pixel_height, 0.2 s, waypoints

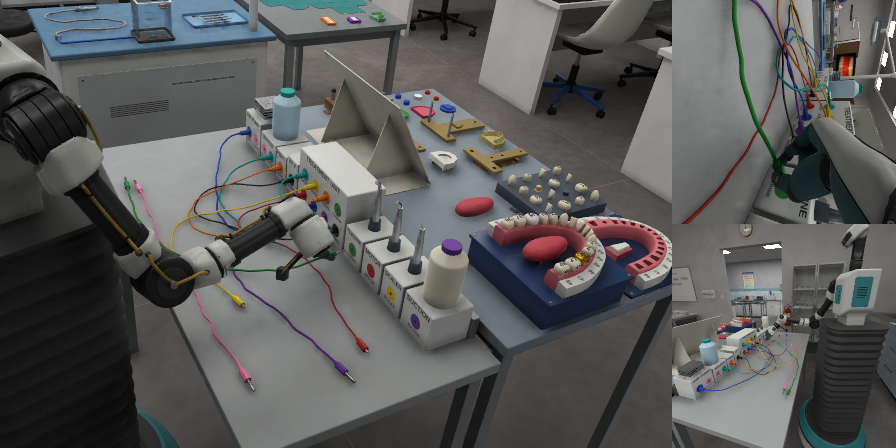R 68 965 1273, 56 74 37, -55 0 84, 1, tips 15 36 124, 16 58 126, 7 45 63, -10 43 56, -22 42 51. Base. Camera 1022, 5 57 82, 100 -9 0

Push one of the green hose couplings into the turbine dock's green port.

R331254049500500500499t503524490i505475489m500500500r500500500l500500500 B500500500
